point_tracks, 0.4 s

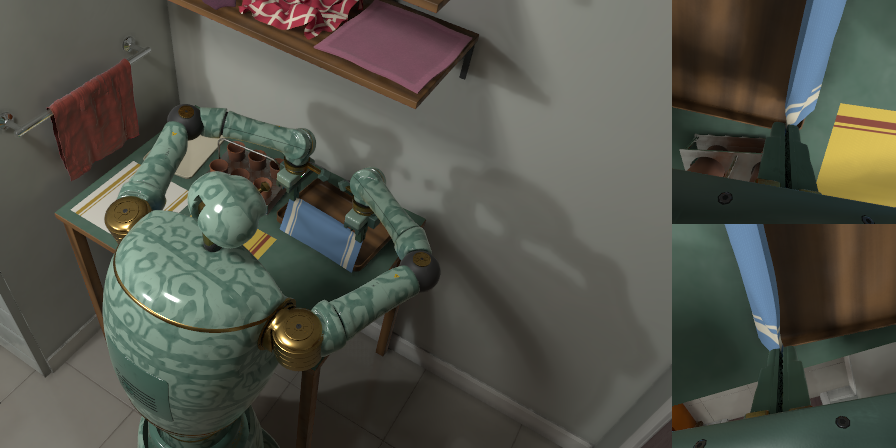R 67 34 1763, -6 64 76, 60 -59 55, 2. L -120 -82 1846, -11 61 78, -61 59 -54, 2. Base. Camera 1455, 8 -66 -75
0: (363.7, 206.3, 1.671)
1: (357.1, 237.9, 1.757)
2: (361.7, 233.1, 1.769)
10: (295.4, 165.7, 1.751)
11: (290.5, 196.5, 1.840)
12: (295.4, 192.2, 1.851)
base: (0.000, 0.000, 0.000)

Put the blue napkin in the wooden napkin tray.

0: (373.3, 203.9, 1.722)
1: (367.8, 233.0, 1.812)
2: (371.9, 228.6, 1.822)
10: (307.8, 165.8, 1.801)
11: (302.8, 193.5, 1.895)
12: (307.1, 189.4, 1.905)
